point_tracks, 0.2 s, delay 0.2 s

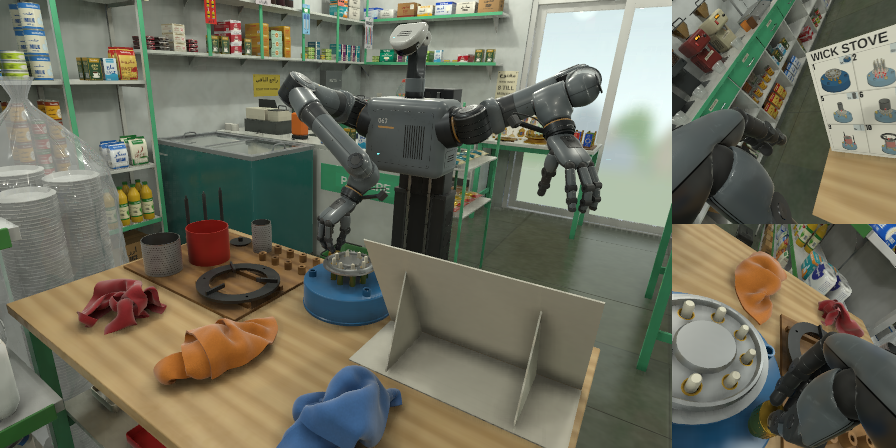R -3 62 1197, -2 94 34, -85 16 -50, 4, tips 17 36 123, 24 57 125, 6 57 125, -13 40 67. L 484 -57 935, -2 94 33, -18 -33 93, 96, tips 17 13 122, 29 -106 123, 6 -107 125, -18 -107 121. Camera 579, 2 -94 -33
0: (334.8, 204.2, 1.157)
1: (337.4, 244.6, 1.203)
2: (330.1, 246.2, 1.191)
3: (0.017, 0.036, 0.123)
4: (0.024, 0.057, 0.125)
5: (0.006, 0.057, 0.125)
6: (-0.013, 0.040, 0.067)
10: (568.8, 141.3, 0.895)
11: (541.2, 190.0, 0.988)
12: (576.7, 204.5, 0.881)
13: (0.017, 0.013, 0.122)
14: (0.029, -0.106, 0.123)
15: (0.006, -0.107, 0.125)
16: (-0.018, -0.107, 0.121)

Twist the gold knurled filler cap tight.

0: (334.5, 203.8, 1.158)
1: (334.5, 243.4, 1.210)
2: (332.9, 246.7, 1.187)
3: (0.017, 0.036, 0.124)
4: (0.025, 0.057, 0.125)
6: (-0.013, 0.041, 0.067)
10: (568.7, 141.4, 0.895)
11: (541.2, 190.1, 0.989)
12: (576.6, 204.6, 0.881)
